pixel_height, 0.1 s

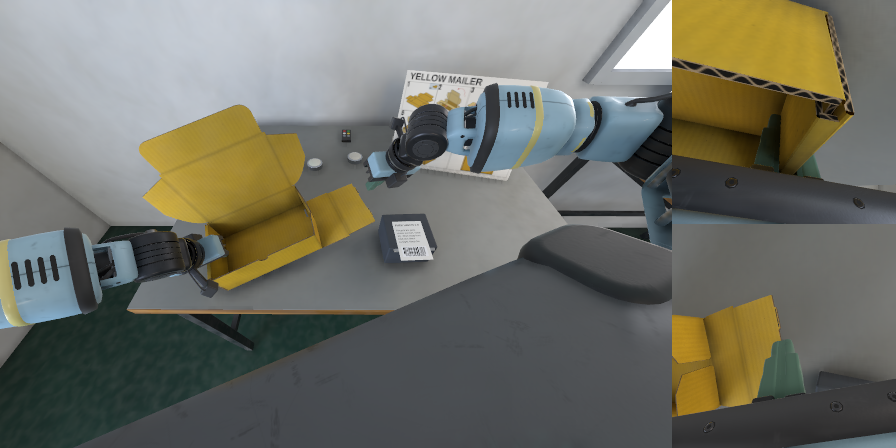R 92 399 436, -33 88 33, 91 21 36, 0. L -303 510 294, -1 86 51, -91 21 -37, 9. Base. Head -21 52. Camera 539, 0 79 61, 100 0 0

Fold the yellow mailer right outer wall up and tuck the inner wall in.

R370185138500501500501 L217255025507500488491 B500500500
